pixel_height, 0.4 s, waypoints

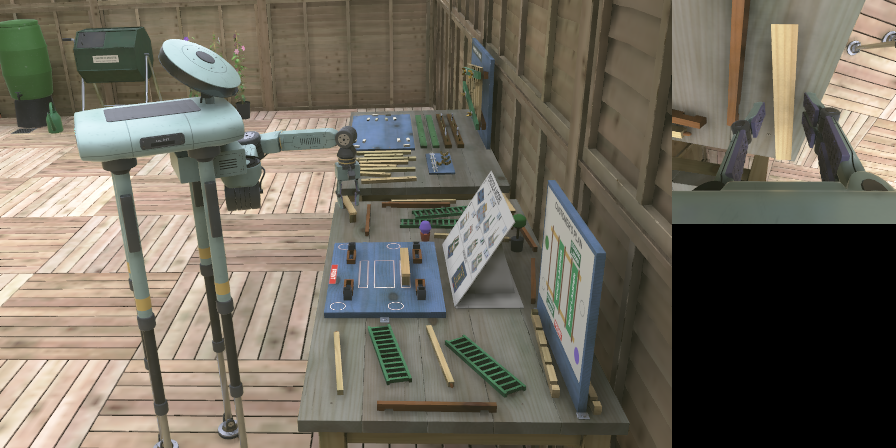R 9 907 2339, 0 100 0, -98 0 -18, 49. Base. Camera 962, -2 39 92, 100 4 0

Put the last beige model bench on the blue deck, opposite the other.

R348203044500500500460 B500500500
